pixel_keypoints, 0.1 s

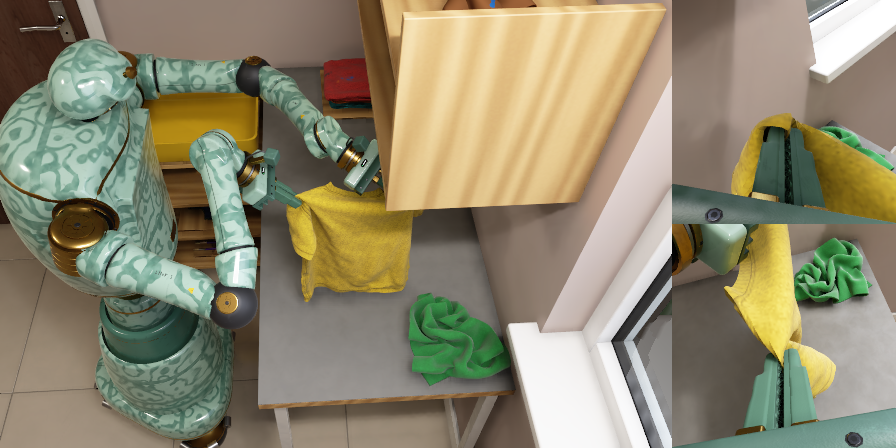R -87 -50 1333, 70 41 58, 5 78 -62, 3. L 145 -64 1348, 82 57 -2, -57 82 -6, 2. Base. Camera 2193, 0 -62 -78

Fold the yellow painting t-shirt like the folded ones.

R415427501459461501459470504 L522408502566461502570452502
